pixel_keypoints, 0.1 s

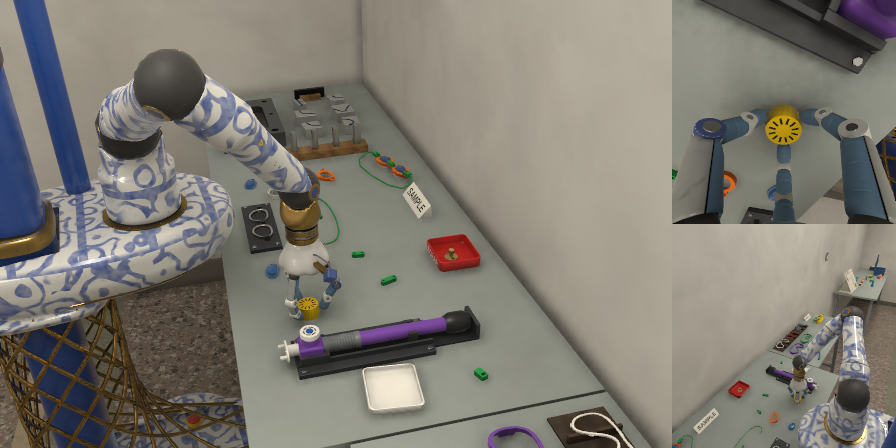R -56 153 1324, 4 86 51, -100 7 -5, 46, tips 0 -31 147, 27 15 147, -27 16 147. Base. Camera 819, -5 -86 -50

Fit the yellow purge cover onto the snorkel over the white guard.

R466540501485616500455620501t500505500i495497500m505498500 B500500500
